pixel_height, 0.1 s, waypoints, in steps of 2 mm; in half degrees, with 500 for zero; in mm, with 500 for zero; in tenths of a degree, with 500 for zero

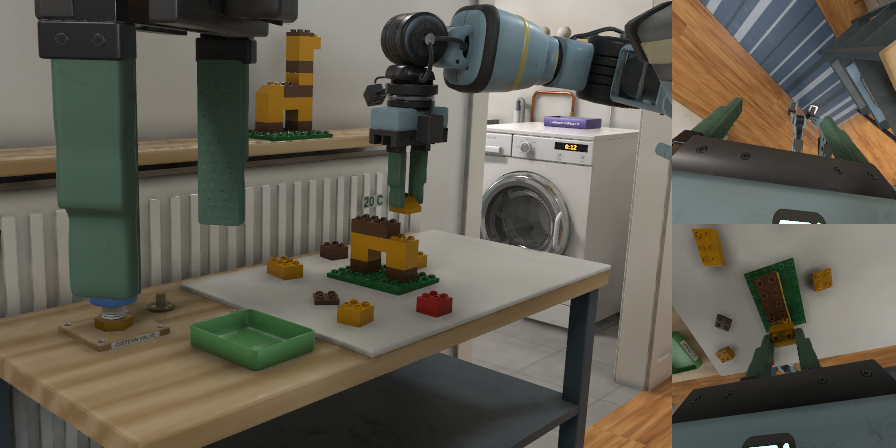R 100 172 1052, 0 100 1, 69 -1 72, 30. L -61 62 299, 0 100 0, 16 0 99, 110. Base. Camera 1103, 1 20 98, 100 -3 0

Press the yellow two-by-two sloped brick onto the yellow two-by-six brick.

R403203461500495500470 L174222521 B500500500
